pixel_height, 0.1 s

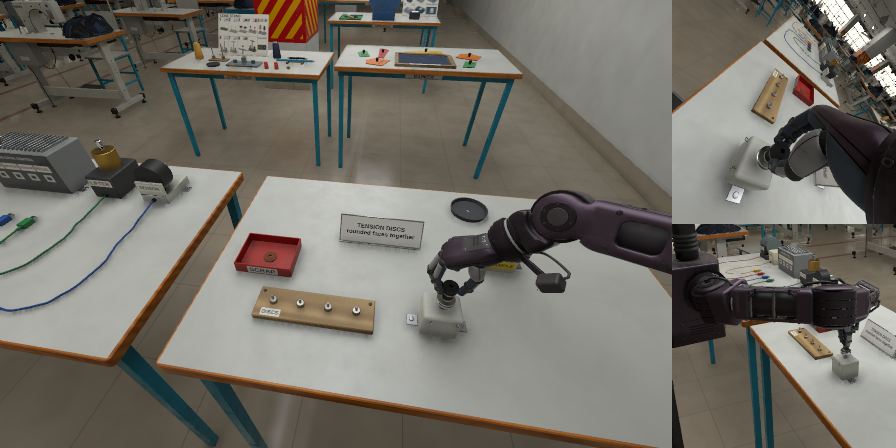R 194 422 309, 1 100 0, -94 1 34, 21, tips 12 22 104, 20 54 106, 5 56 106, -9 34 55, -18 33 50. Base. Camera 540, 0 67 74, 100 0 0

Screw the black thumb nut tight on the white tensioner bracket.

R450287117500546501483t502518495i498491496m500491495r500500498l500500498 B500500500
